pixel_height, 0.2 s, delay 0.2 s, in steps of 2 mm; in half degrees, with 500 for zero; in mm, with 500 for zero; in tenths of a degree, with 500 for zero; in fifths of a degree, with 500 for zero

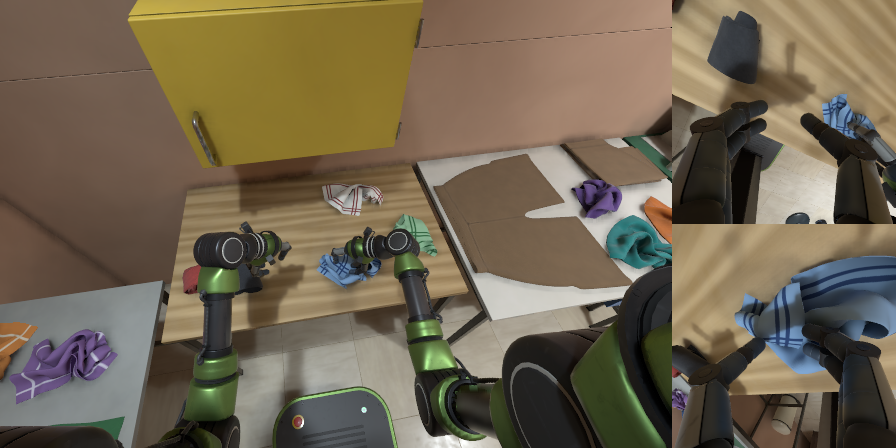R 29 821 426, -36 93 10, 89 37 -26, 40, tips 0 -29 145, 12 28 146, -12 28 146. L -174 704 372, -2 98 20, 81 -10 57, 36, tips 0 27 145, 12 -26 147, -12 -27 147. Base. Head -9 54. Camera 1654, 0 81 58, 100 0 0

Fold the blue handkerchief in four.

R344265412500500500502t500500500i500501500m500501500 L271261475500500500501t500500500i500500500m500500500 B500500500 E500500
